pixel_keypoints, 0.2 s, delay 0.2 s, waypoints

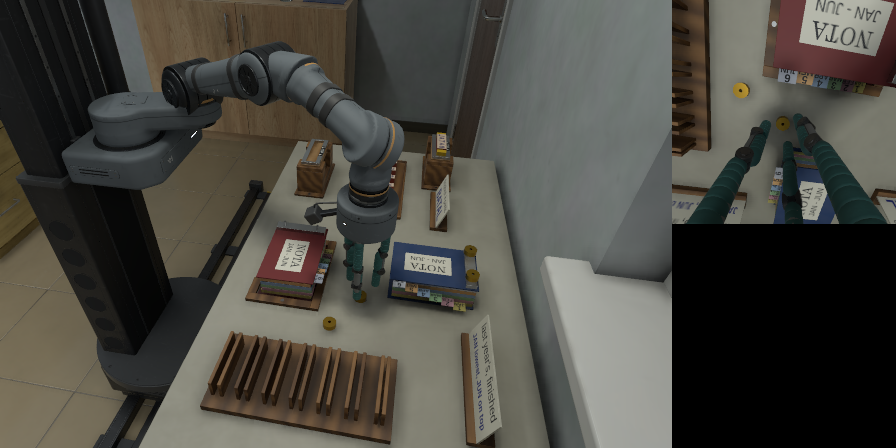R 47 109 841, -2 77 63, -67 -48 56, 41. Base. Camera 655, 2 -78 -62

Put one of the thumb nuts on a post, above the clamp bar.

R527525516535609515513582514 B500500500
